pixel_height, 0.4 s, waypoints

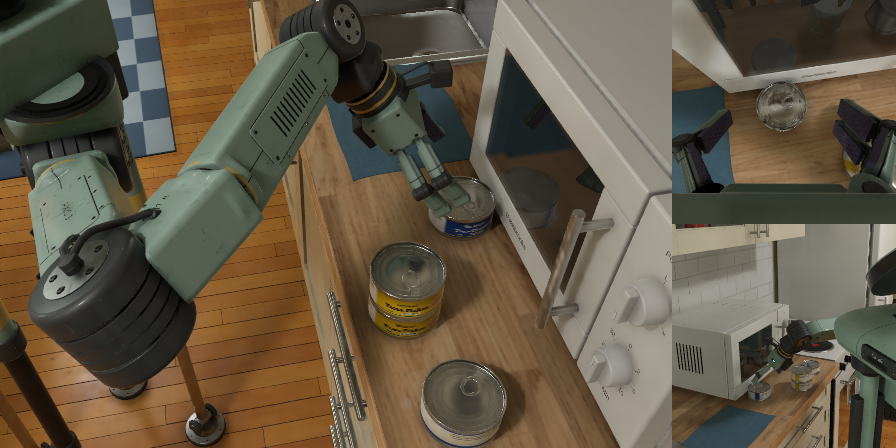R 137 575 651, 62 78 2, 4 0 -100, 120. Camera 664, 0 72 70, 100 0 0

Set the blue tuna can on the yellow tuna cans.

R455188053500500500501
